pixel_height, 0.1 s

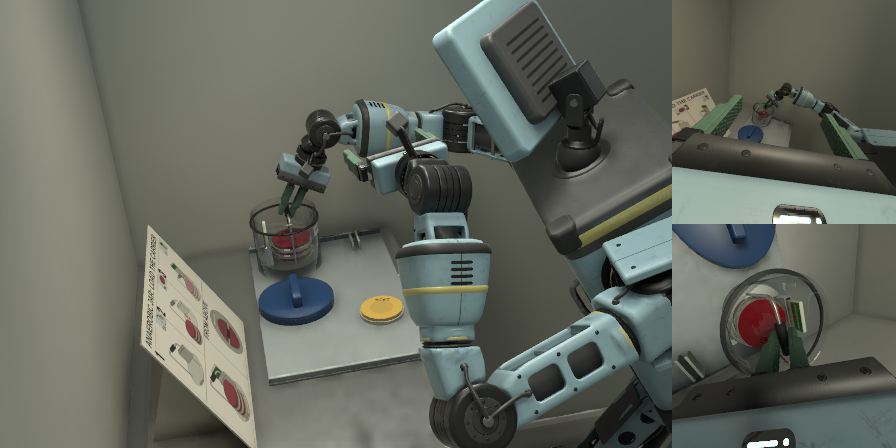R -204 951 1903, -48 87 -7, -86 -49 -14, 13. L 20 586 1361, -32 7 95, 94 -7 32, 110. Base. Camera 1098, -5 46 88, 100 10 0

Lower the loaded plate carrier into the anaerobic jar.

R287214134500500500495 L384146512 B500500500
